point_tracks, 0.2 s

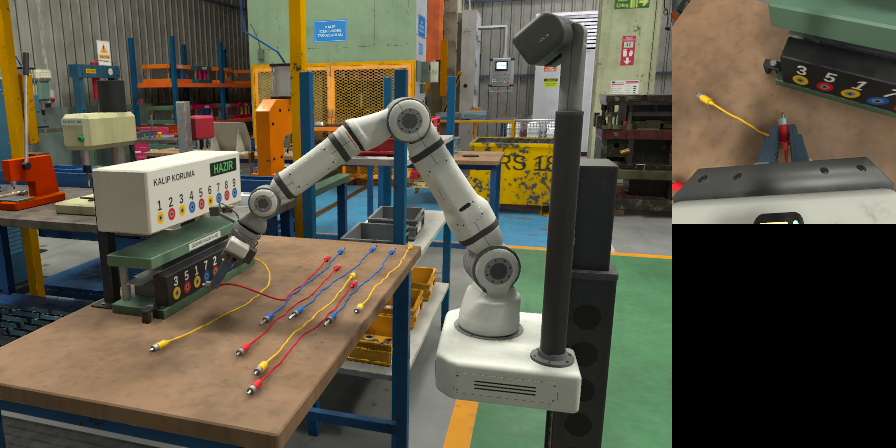R -282 134 1404, -53 84 14, -7 -21 97, 14. Base. Camera 1381, -1 -98 -22
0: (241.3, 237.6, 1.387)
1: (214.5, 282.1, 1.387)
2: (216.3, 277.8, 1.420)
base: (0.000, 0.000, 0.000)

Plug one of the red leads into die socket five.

0: (239.4, 237.8, 1.397)
1: (213.5, 279.7, 1.415)
2: (215.9, 277.1, 1.434)
